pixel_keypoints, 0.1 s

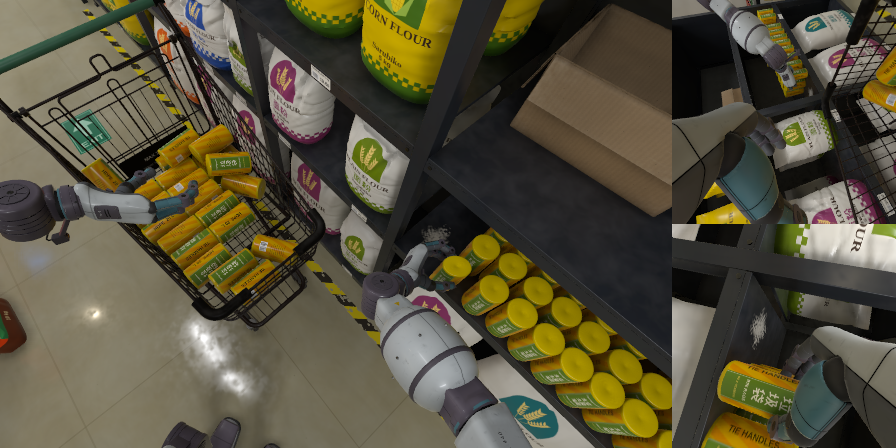R 297 126 921, 90 27 35, 8 -88 46, 51, tips 21 23 153, 30 95 155, 5 94 155. L -365 -90 762, 36 -57 74, -91 -38 15, 90, tips 22 -3 153, 30 -113 155, 5 -114 154. Base. Camera 1675, 2 -46 -89

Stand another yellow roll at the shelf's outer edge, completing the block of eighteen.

R578556503616585506614555498t500523495i500488498m500490498 L290482500312424500356452499t500500500i500500500 B500500500
